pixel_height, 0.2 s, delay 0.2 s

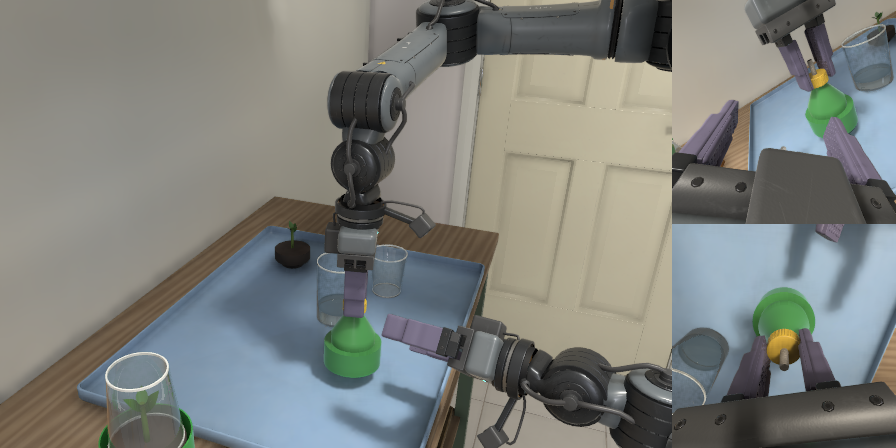R 36 460 755, -2 100 -6, -12 -6 -99, 33. L 101 448 653, -85 6 53, 44 64 63, 94. Base. Camera 590, 1 41 91, 100 -2 0

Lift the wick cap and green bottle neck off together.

R357265179467444525495 L410324150500500500500 B500500500
